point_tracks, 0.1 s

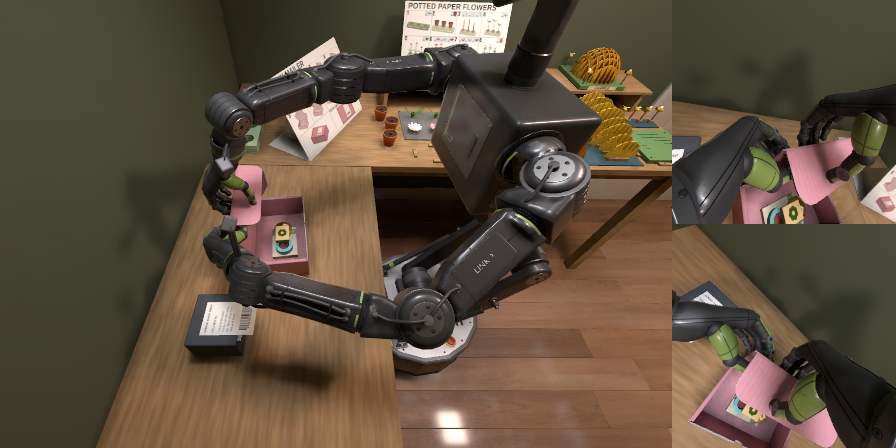R -222 -43 727, 34 55 76, -93 31 19, 43, tips 13 17 124, 21 74 125, 4 75 125, -13 73 122, -28 74 110. L -230 7 726, 12 -45 89, 98 -8 -17, 13, tips 15 -32 124, 21 -60 124, 4 -60 124, -12 -60 121, -28 -58 110. Base. Camera 1533, 2 -63 -77
0: (205.0, 169.1, 0.636)
1: (250.8, 200.2, 0.721)
2: (227.1, 208.9, 0.733)
3: (0.013, 0.017, 0.124)
4: (0.021, 0.074, 0.125)
5: (0.004, 0.075, 0.125)
6: (-0.013, 0.073, 0.122)
7: (-0.028, 0.074, 0.110)
10: (211.0, 254.0, 0.620)
11: (241.9, 225.5, 0.723)
12: (228.5, 226.7, 0.729)
13: (0.015, -0.032, 0.124)
14: (0.021, -0.060, 0.124)
15: (0.004, -0.060, 0.124)
16: (-0.012, -0.060, 0.121)
17: (-0.028, -0.058, 0.110)
base: (0.000, 0.000, 0.000)

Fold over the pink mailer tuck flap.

0: (205.2, 169.8, 0.637)
1: (247.8, 202.0, 0.724)
2: (229.9, 208.4, 0.733)
3: (0.015, 0.021, 0.124)
4: (0.021, 0.072, 0.125)
6: (-0.013, 0.072, 0.122)
7: (-0.028, 0.072, 0.109)
10: (208.9, 266.3, 0.600)
11: (250.6, 234.4, 0.699)
12: (217.7, 237.1, 0.713)
13: (0.015, -0.003, 0.123)
14: (0.021, -0.083, 0.126)
15: (0.004, -0.078, 0.125)
16: (-0.012, -0.084, 0.122)
17: (-0.028, -0.084, 0.110)
